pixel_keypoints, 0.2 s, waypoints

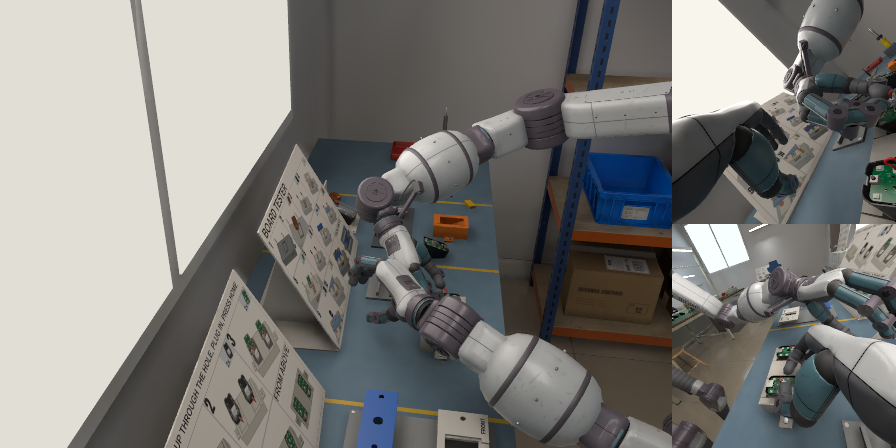R 222 146 1375, 69 70 18, -26 47 -84, 6, tips 24 39 133, 26 77 135, 9 54 92. L 63 147 1311, -51 37 78, 29 92 -24, 57, tips 21 -19 153, 30 -97 155, 5 -97 154. Base. Camera 1660, 0 -87 -49

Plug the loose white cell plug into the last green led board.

R580527485603593495602601499t500500500i500500500m500500500 L566580499536637499525578500t500500500i500500500m500500501 B500500500
